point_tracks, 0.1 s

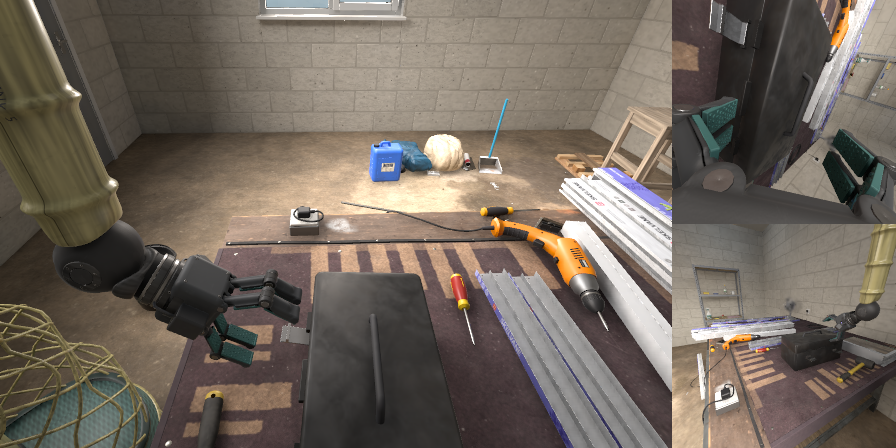R -85 147 472, 80 49 35, 60 -64 -48, 112. Camera 654, 1 -80 -59
0: (191.8, 293.4, 0.431)
1: (251.0, 351.1, 0.504)
2: (299.9, 304.4, 0.440)

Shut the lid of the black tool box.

done
